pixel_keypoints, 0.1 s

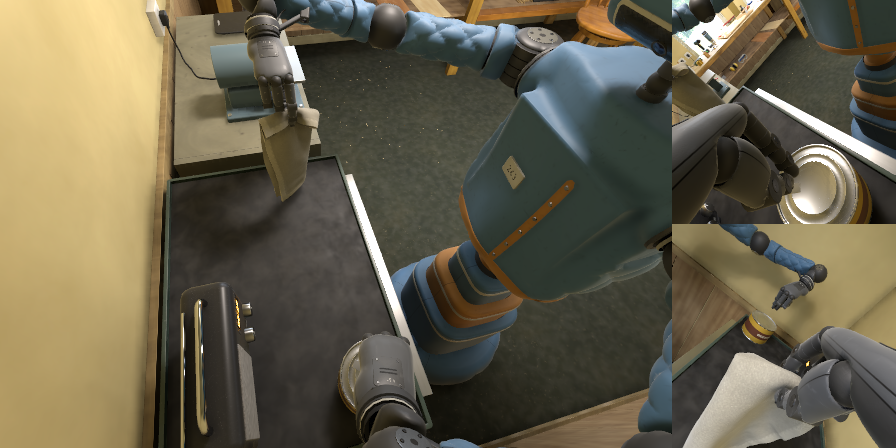R -102 -219 645, 2 74 67, 24 65 -72, 0, tips 17 49 121, 26 69 124, 6 45 63, -14 43 56. L 71 221 471, -4 54 84, -10 83 -54, 0, tips 13 -41 121, 24 -50 125, 6 -44 69, -13 -41 61. Camera 670, 4 -54 -84

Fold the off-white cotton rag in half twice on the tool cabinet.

R443249511450342508451348508t502511495i499486496m500500500r500500500 L564700500t502498500i500501500m500500501r500500500
